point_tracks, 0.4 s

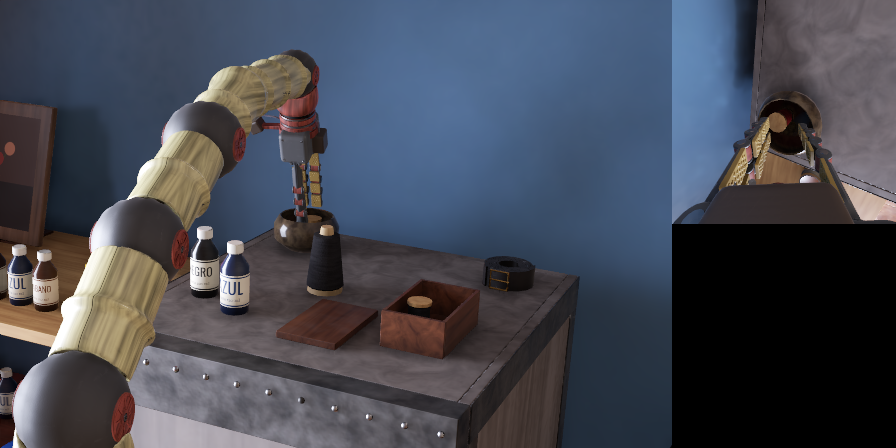R -56 -35 2071, 6 80 60, -23 60 -77, 46. Camera 651, 4 -96 -29
0: (300.0, 149.9, 1.999)
1: (309.3, 193.7, 2.097)
2: (300.4, 214.7, 2.046)

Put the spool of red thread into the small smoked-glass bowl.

0: (296.5, 116.2, 1.956)
1: (308.8, 156.1, 2.070)
2: (293.8, 189.9, 1.987)
